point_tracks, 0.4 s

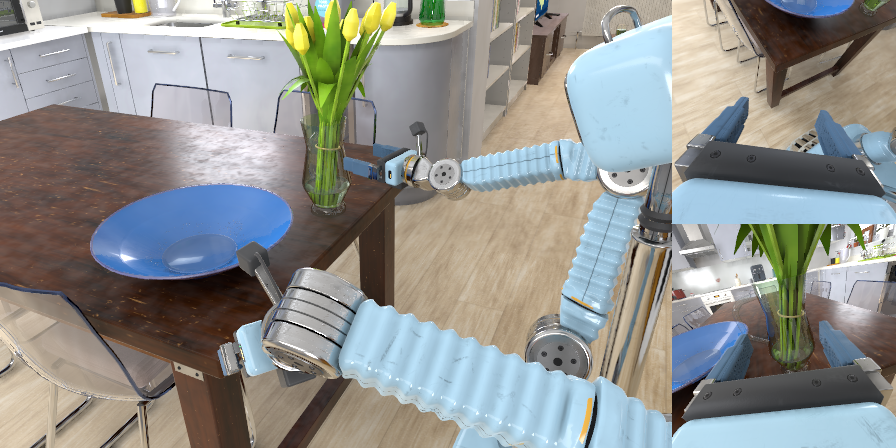R 63 -150 1254, -75 -28 60, 66 -38 65, 94. L -79 148 668, -28 30 91, 91 -23 35, 94. Camera 625, -5 -88 -47
0: (407.3, 167.7, 1.183)
1: (346.6, 163.9, 1.217)
2: (378.4, 148.7, 1.292)
10: (289.8, 336.0, 0.558)
11: (313.0, 333.1, 0.688)
12: (222.3, 362.2, 0.648)

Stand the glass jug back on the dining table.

done
